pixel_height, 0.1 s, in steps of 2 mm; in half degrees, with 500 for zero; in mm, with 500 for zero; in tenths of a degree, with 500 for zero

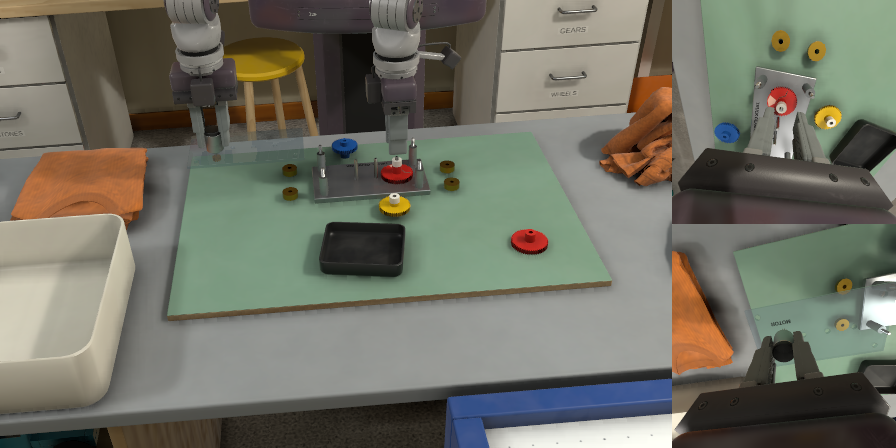R -223 611 1075, 0 100 0, 100 0 7, 27. L 68 641 1090, 0 100 -1, 7 -1 -100, 28. Base. Camera 1493, -3 59 80, 100 5 0

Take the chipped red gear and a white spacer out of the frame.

R212136441500500500492 L395139426501500500500 B500500500
